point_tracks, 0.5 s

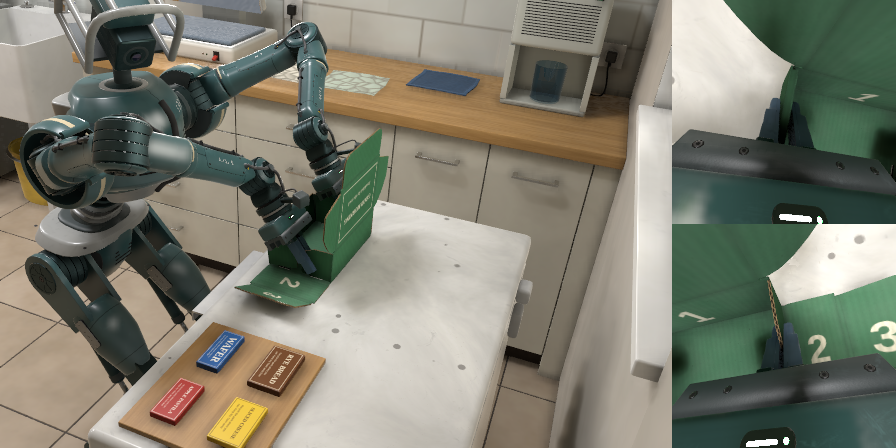R -51 83 1293, 51 84 18, -43 43 -80, 2. L 41 -17 1450, 46 86 23, -41 44 -80, 12. Base. Camera 748, 5 -87 -50
0: (278.1, 214.1, 1.271)
1: (312.1, 262.2, 1.302)
2: (307.0, 267.5, 1.284)
10: (328.3, 168.3, 1.422)
11: (350.3, 218.4, 1.437)
12: (355.9, 212.2, 1.463)
base: (0.000, 0.000, 0.000)

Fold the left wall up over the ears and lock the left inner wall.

0: (278.5, 215.2, 1.273)
1: (312.3, 263.3, 1.304)
2: (307.9, 268.1, 1.288)
10: (329.4, 178.8, 1.435)
11: (351.4, 227.9, 1.452)
12: (356.0, 222.7, 1.474)
